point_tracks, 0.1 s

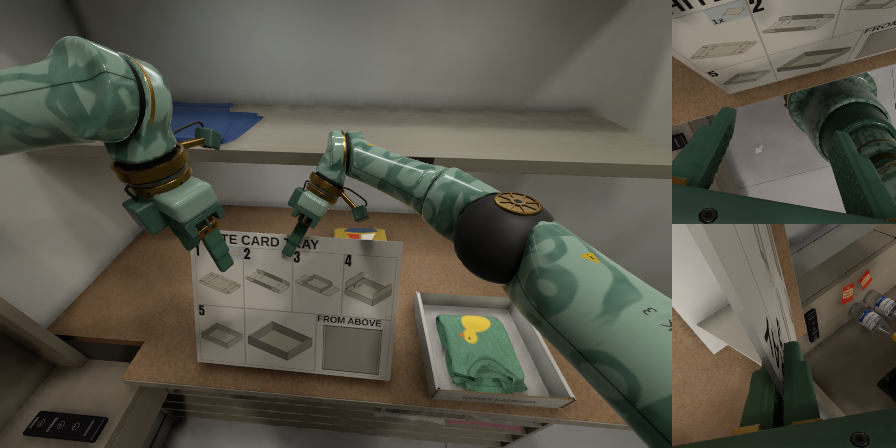R -90 48 510, -51 84 20, -8 18 -98, 3. L -187 39 376, 6 73 68, 84 33 -43, 69. Base. Head 6 40. Camera 624, 0 -76 -65
0: (319.4, 194.8, 0.486)
1: (290.5, 246.0, 0.521)
2: (287.5, 249.2, 0.499)
10: (162.5, 179.4, 0.295)
11: (225.3, 261.7, 0.357)
12: (187.0, 238.9, 0.396)
base: (0.000, 0.000, 0.000)
head: (0.098, 0.701)

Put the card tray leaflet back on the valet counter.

0: (319.2, 197.0, 0.491)
1: (290.5, 247.9, 0.524)
2: (287.9, 250.8, 0.504)
10: (162.5, 179.4, 0.295)
11: (225.3, 261.8, 0.357)
12: (187.0, 238.9, 0.395)
